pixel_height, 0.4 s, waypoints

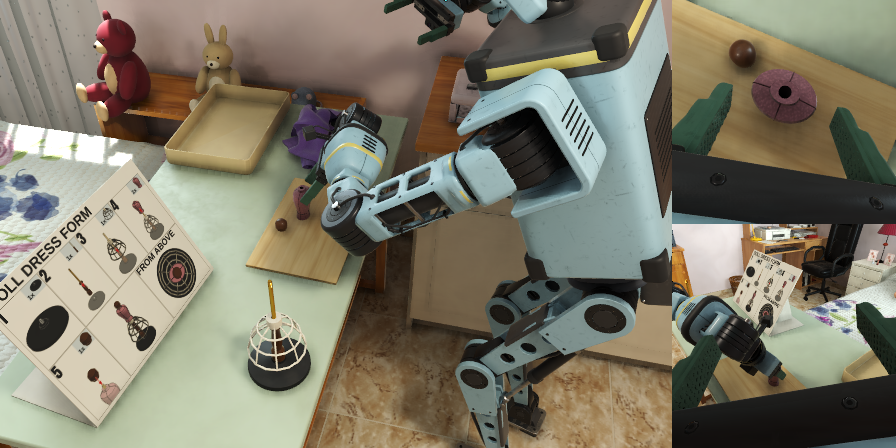R 146 642 1409, -81 7 -58, -58 -26 77, 110. L -79 954 1215, -57 82 -4, 8 10 99, 80. Base. Camera 1040, -1 66 75, 100 2 0

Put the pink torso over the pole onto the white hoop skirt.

R405022399500500500500 L301196063501501499500 B500500500
